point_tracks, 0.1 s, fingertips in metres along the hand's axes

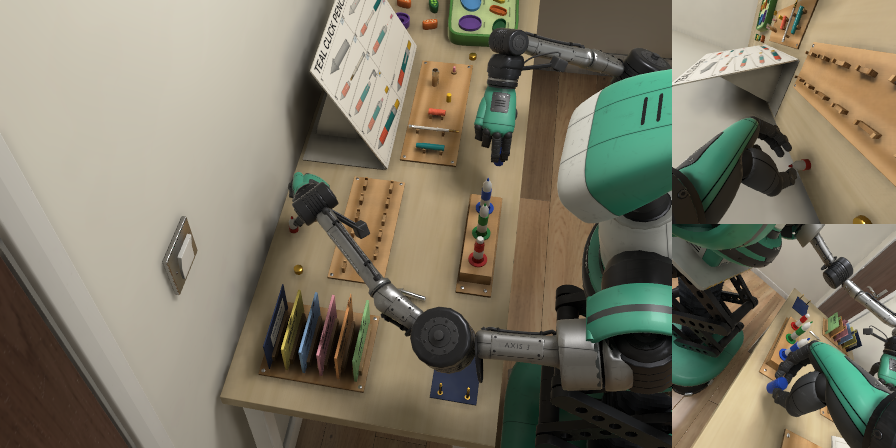R 335 -149 1620, 6 62 78, -23 77 -60, 11, tips 15 33 124, 23 60 125, 7 59 125, -9 41 57, -21 40 52. L -69 -21 1599, -40 44 80, -31 76 -57, 25, tips 15 -27 124, 24 -67 125, 6 -66 125, -10 -41 66, -21 -39 60. Base. Camera 1298, -6 -62 -78
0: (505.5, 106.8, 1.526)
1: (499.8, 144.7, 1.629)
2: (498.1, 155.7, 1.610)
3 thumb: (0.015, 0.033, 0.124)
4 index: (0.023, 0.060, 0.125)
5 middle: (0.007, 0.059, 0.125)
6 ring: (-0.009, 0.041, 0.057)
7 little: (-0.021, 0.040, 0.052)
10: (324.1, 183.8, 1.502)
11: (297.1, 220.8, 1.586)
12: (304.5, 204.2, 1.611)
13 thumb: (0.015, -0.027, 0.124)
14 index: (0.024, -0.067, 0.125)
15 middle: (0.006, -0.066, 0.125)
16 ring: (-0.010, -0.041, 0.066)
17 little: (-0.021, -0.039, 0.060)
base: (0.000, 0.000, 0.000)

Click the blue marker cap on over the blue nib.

0: (503.4, 100.3, 1.477)
1: (496.7, 142.7, 1.575)
2: (496.9, 149.8, 1.563)
3 thumb: (0.017, 0.049, 0.119)
4 index: (0.022, 0.052, 0.122)
5 middle: (0.006, 0.051, 0.122)
6 ring: (-0.010, 0.041, 0.057)
7 little: (-0.021, 0.041, 0.052)
10: (324.2, 183.9, 1.502)
11: (297.2, 220.8, 1.586)
12: (304.6, 204.3, 1.611)
14 index: (0.024, -0.066, 0.125)
